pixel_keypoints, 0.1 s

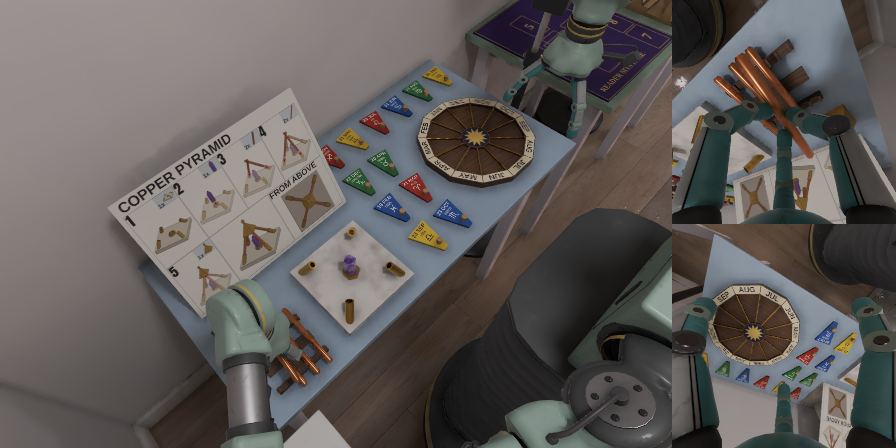R 422 -238 864, 7 53 84, -74 59 -31, 142, tips 0 -82 147, 71 41 147, -71 41 147. L -113 223 804, 6 44 90, -80 57 -22, 22, tips 0 11 147, 19 -11 146, -20 -11 147. Base. Camera 876, -7 -53 -84

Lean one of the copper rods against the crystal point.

R737238500 L437648474444661491458649482t500488494i497508497m502508498 B500500500
